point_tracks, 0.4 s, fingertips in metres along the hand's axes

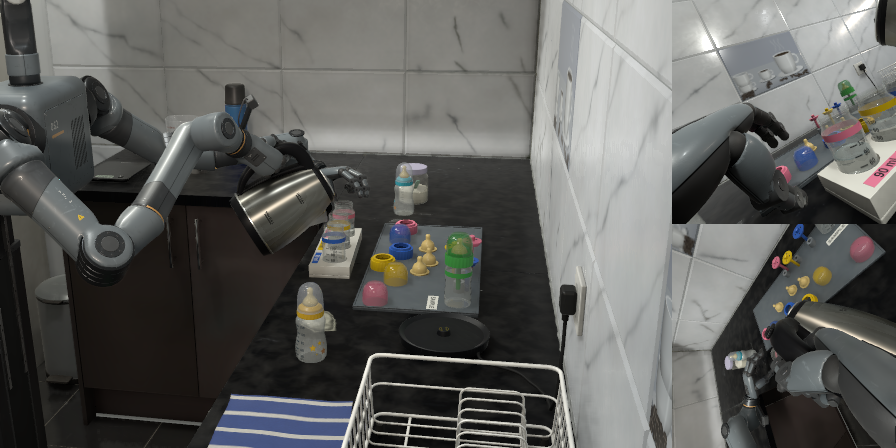R -132 -169 1884, 15 -25 96, 67 74 8, 0, tips 38 73 97, 23 39 103, 6 35 70, -13 34 64. L 40 -58 2190, 47 84 -29, -64 54 55, 68, tips 16 -4 123, 27 -88 125, 6 -89 125, -13 -40 67. Base. Camera 727, -1 -95 -32
0: (263.6, 157.0, 1.769)
1: (273.2, 144.4, 1.883)
2: (279.3, 151.0, 1.885)
3 thumb: (0.038, 0.073, 0.097)
4 index: (0.023, 0.039, 0.103)
5 middle: (0.006, 0.035, 0.070)
6 ring: (-0.013, 0.034, 0.064)
10: (328.9, 163.3, 2.224)
11: (339.4, 210.0, 2.214)
12: (361.2, 191.3, 2.166)
13 thumb: (0.016, -0.004, 0.123)
14 index: (0.027, -0.088, 0.125)
15 middle: (0.006, -0.089, 0.125)
16 ring: (-0.013, -0.040, 0.067)
base: (0.000, 0.000, 0.000)

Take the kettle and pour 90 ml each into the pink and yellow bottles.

0: (267.2, 151.5, 1.768)
1: (276.6, 140.9, 1.883)
2: (282.4, 147.7, 1.884)
3 thumb: (0.035, 0.084, 0.084)
4 index: (0.022, 0.032, 0.098)
5 middle: (0.006, 0.037, 0.068)
6 ring: (-0.013, 0.035, 0.058)
10: (328.5, 163.0, 2.224)
11: (339.1, 209.8, 2.214)
12: (360.8, 191.0, 2.166)
13 thumb: (0.016, -0.004, 0.124)
14 index: (0.028, -0.089, 0.125)
16 ring: (-0.013, -0.040, 0.066)
